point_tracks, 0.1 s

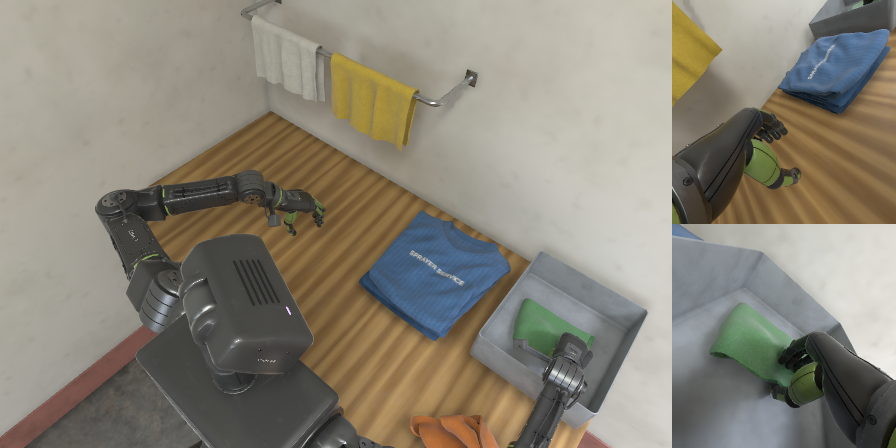R 555 331 1154, 15 49 86, 64 -71 29, 32, tips 15 24 125, 21 71 125, 4 71 125, -12 70 121, -28 72 109. L -81 7 1236, 9 62 78, -91 36 -19, 56, tips 15 -11 124, 21 -83 126, 4 -83 125, -12 -83 122, -28 -85 109. Base. Camera 1924, 0 -65 -76
0: (569.4, 342.1, 1.051)
1: (550.4, 362.8, 1.147)
2: (560.9, 346.3, 1.162)
3: (0.015, 0.024, 0.125)
4: (0.021, 0.071, 0.125)
5: (0.004, 0.071, 0.125)
6: (-0.012, 0.070, 0.121)
7: (-0.028, 0.072, 0.109)
10: (298.3, 196.0, 1.143)
11: (291.7, 231.0, 1.229)
12: (317.9, 220.6, 1.244)
13: (0.015, -0.011, 0.124)
14: (0.021, -0.083, 0.126)
15: (0.004, -0.083, 0.125)
16: (-0.012, -0.083, 0.122)
17: (-0.028, -0.085, 0.109)
base: (0.000, 0.000, 0.000)

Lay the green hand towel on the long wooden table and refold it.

0: (570.1, 341.1, 1.052)
1: (551.9, 360.8, 1.149)
2: (560.7, 346.9, 1.162)
3: (0.015, 0.029, 0.125)
4: (0.021, 0.066, 0.125)
5: (0.004, 0.066, 0.125)
6: (-0.012, 0.065, 0.121)
7: (-0.028, 0.067, 0.109)
10: (298.4, 196.1, 1.143)
11: (291.8, 231.0, 1.229)
12: (318.0, 220.6, 1.244)
15: (0.004, -0.082, 0.125)
